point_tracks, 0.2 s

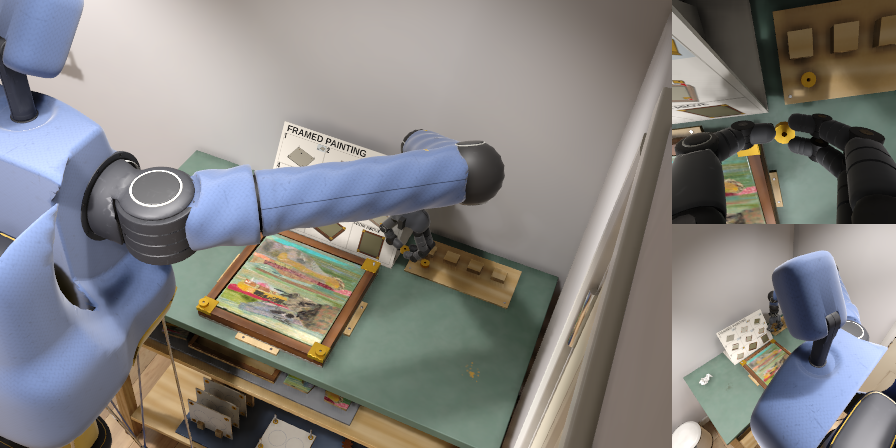R 187 73 2061, -4 71 70, 81 44 -40, 14, tips 0 -21 158, 15 14 160, -15 16 160. Base. Camera 1571, 5 -72 -70
0: (408.6, 218.3, 1.977)
1: (398.6, 247.1, 2.068)
2: (409.1, 252.7, 2.054)
3: (0.000, -0.021, 0.158)
4: (0.015, 0.014, 0.160)
5: (-0.015, 0.016, 0.160)
base: (0.000, 0.000, 0.000)

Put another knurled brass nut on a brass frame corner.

0: (383.7, 214.4, 1.981)
1: (376.3, 245.1, 2.067)
2: (383.1, 247.6, 2.062)
3: (0.000, -0.017, 0.156)
4: (0.015, 0.012, 0.159)
5: (-0.015, 0.013, 0.159)
